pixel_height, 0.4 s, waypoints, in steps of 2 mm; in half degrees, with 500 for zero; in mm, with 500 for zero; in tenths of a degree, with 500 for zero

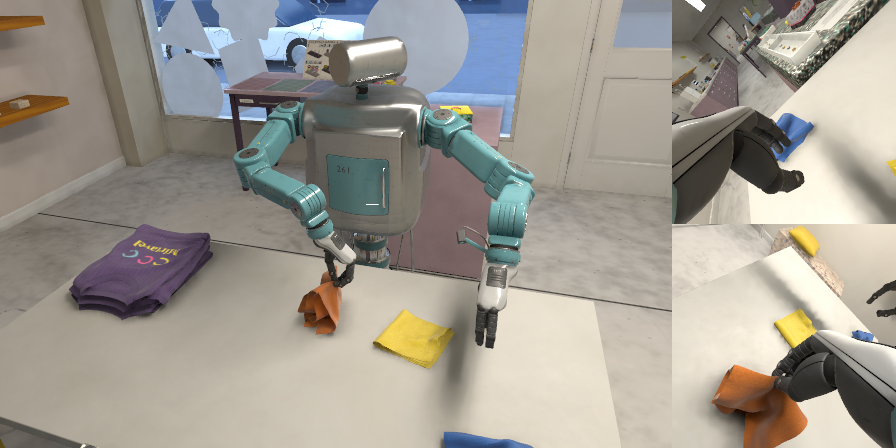R -30 705 1002, -22 97 9, 90 24 -35, 0, tips 15 47 122, 23 56 125, 4 56 125. L 267 650 732, 0 100 -1, 33 0 94, 39, tips 15 -20 124, 21 -74 125, 4 -75 126. Base. Camera 1618, -2 48 88, 100 4 0

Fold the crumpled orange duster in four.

R342286446500500500500t505526486i497479490m500490495 L484330484500500500501t500500500i500500500m500500500
